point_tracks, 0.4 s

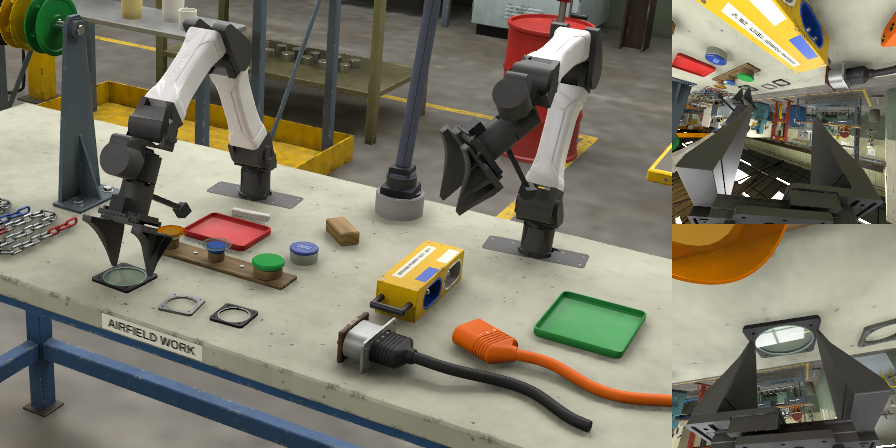R -357 71 1973, -24 97 -2, 89 21 -41, 75. L 200 -39 1896, -78 63 2, 26 34 -90, 75. Camera 876, 6 -92 -39
0: (148.8, 197.5, 1.976)
1: (110.6, 257.6, 1.992)
2: (154.3, 269.7, 1.954)
10: (508.6, 155.5, 1.894)
11: (463.5, 209.5, 1.853)
12: (443.7, 191.3, 1.939)

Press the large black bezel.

0: (151.1, 179.9, 1.971)
1: (111.3, 239.9, 1.985)
2: (155.3, 251.9, 1.946)
10: (508.5, 155.4, 1.894)
11: (463.3, 209.3, 1.853)
12: (443.6, 191.3, 1.939)
